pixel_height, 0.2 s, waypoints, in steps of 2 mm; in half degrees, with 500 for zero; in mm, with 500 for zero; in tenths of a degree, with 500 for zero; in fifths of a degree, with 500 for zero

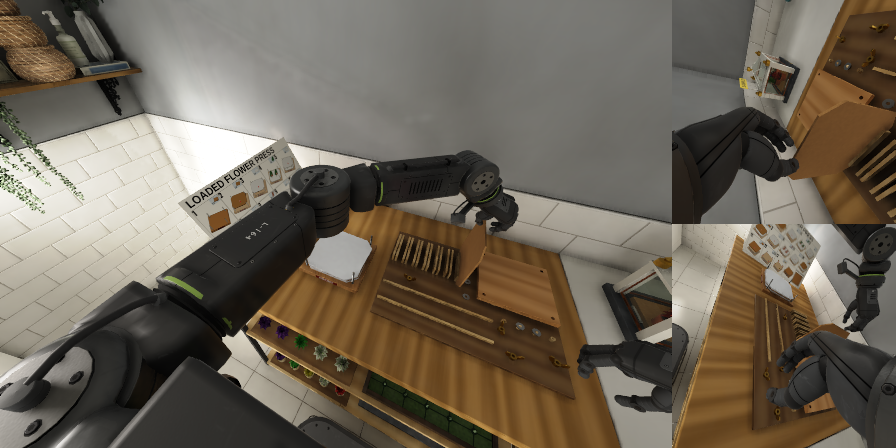R 412 415 83, 0 100 0, -52 0 85, 30, tips 13 18 105, 19 61 105, 5 60 106, -9 34 55, -18 33 50. L 374 381 405, 20 87 45, -91 -1 43, 16, tips 13 -25 104, 20 -53 106, 5 -54 105, -9 -34 56, -18 -33 50. Base. Head 26 43. Camera 1401, 0 68 73, 100 0 0

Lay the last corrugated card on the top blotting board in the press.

R604384493500500500501t500500500i500500500r500500500l500500500 L487227503502500504499t500499500i500500500m500500500r500500500l500500500 B500500500
